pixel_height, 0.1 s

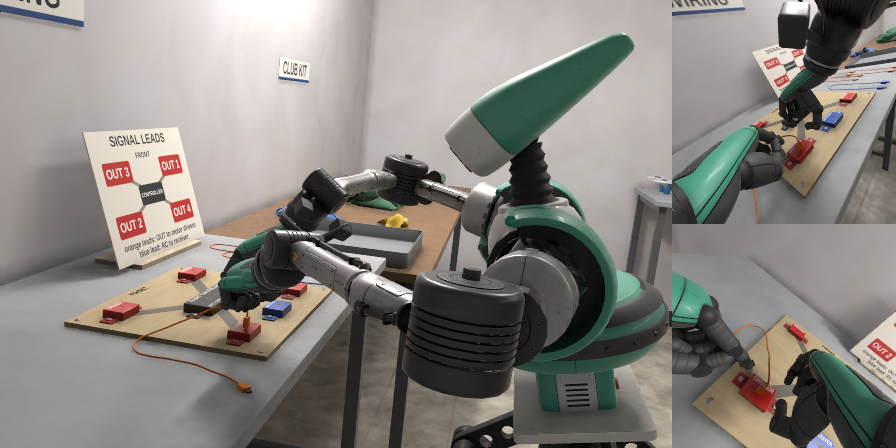R -114 353 1121, -2 99 -10, -99 -1 12, 12, tips 18 28 106, 18 66 108, 7 44 74, -10 40 66, -21 40 59. L -90 344 1012, 6 91 42, 71 26 -66, 0, tips 26 -80 92, 21 -103 125, 6 -43 74, -10 -40 66, -22 -40 60. Base. Camera 419, 1 19 98, 100 -8 0

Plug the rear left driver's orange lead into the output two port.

R252298066500500500501t500500500i500500500m500500500r500500500l500499501 L256314080500500500500t501496495i500505502m500500499r500500500l500501500 B500500500
